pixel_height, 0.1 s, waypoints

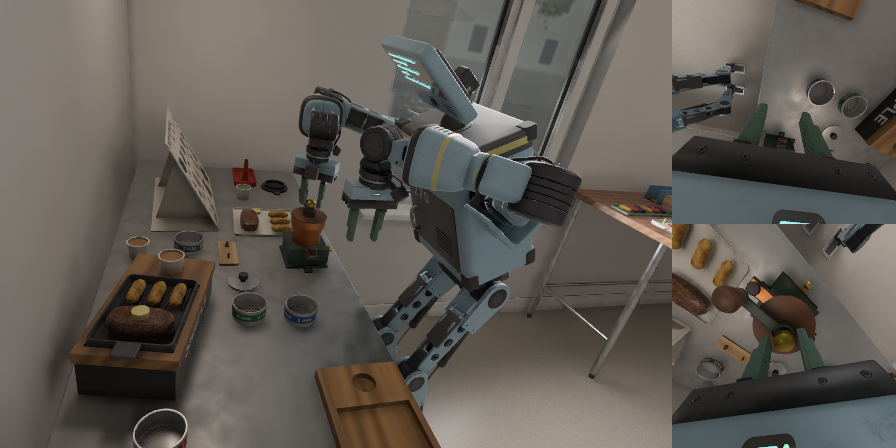R 6 458 1094, -1 100 -1, 95 1 -30, 36. L 126 415 845, -1 100 0, -95 -1 -31, 46. Base. Camera 637, 7 43 90, 99 -16 0

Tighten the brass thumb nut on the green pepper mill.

R310200180501422500500 L362234223500500501500 B500499500
